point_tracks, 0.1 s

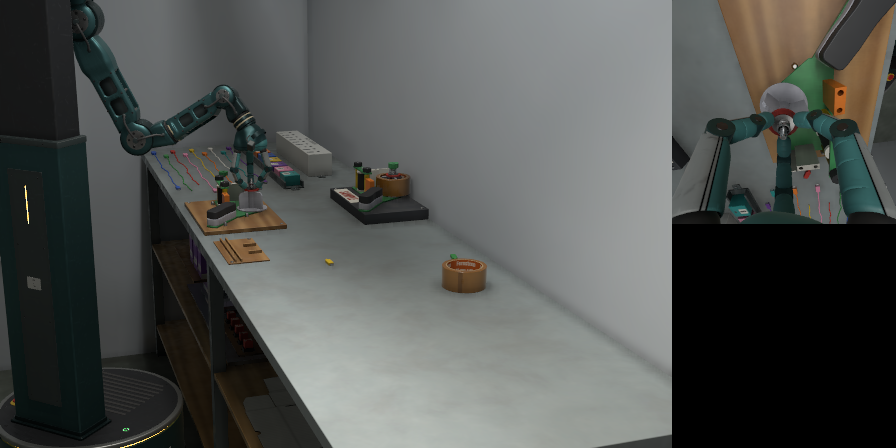R -234 -115 2747, 1 96 27, -92 -10 38, 27, tips 0 -22 152, 19 11 152, -19 11 152. Base. Camera 1526, 0 -96 -27
0: (248.9, 138.4, 2.714)
1: (257.8, 182.1, 2.738)
2: (242.6, 180.6, 2.756)
3: (0.000, -0.022, 0.152)
4: (0.019, 0.011, 0.152)
5: (-0.019, 0.011, 0.152)
base: (0.000, 0.000, 0.000)

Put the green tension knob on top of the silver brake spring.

0: (248.7, 136.7, 2.715)
1: (258.0, 180.4, 2.737)
2: (242.0, 178.9, 2.756)
3: (0.000, -0.024, 0.152)
4: (0.021, 0.012, 0.152)
5: (-0.021, 0.012, 0.152)
